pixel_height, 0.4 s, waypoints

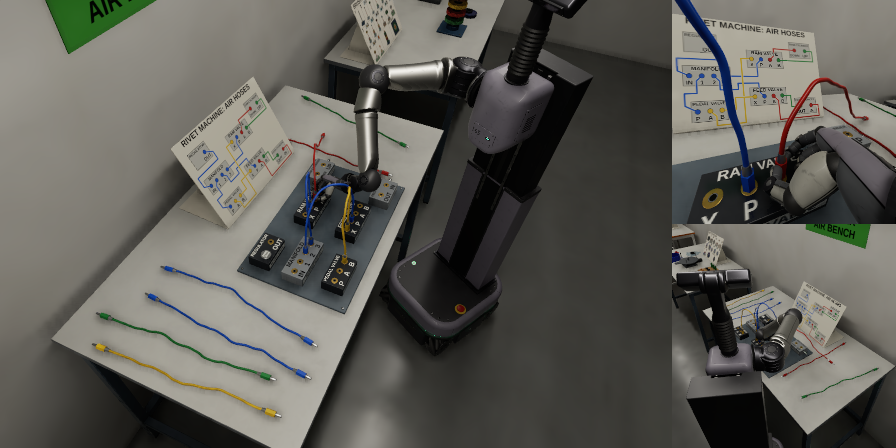R -27 1063 1029, -66 70 -29, -42 -3 90, 2, tips 19 29 90, 16 49 92, 6 38 53, -8 36 46. Base. Camera 1118, 3 76 65, 100 -4 0

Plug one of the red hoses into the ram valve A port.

R313198046501477498498t500525481i506474478m500500500r500500500 B500500500
